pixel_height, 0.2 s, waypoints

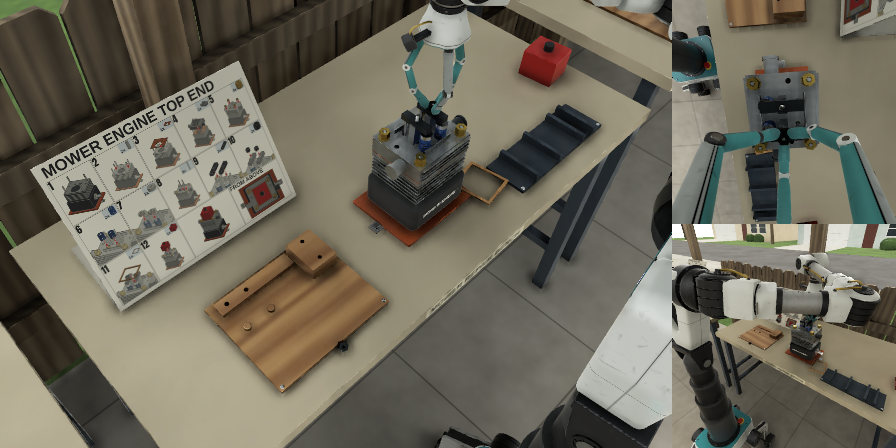R 176 775 887, 0 100 0, -16 0 99, 11, tips 0 -12 199, 11 6 199, -10 6 199. Base. Camera 1024, 0 79 62, 100 0 0

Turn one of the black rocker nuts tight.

R432103250500558500504t500518493i473488489m524483488 B500499500
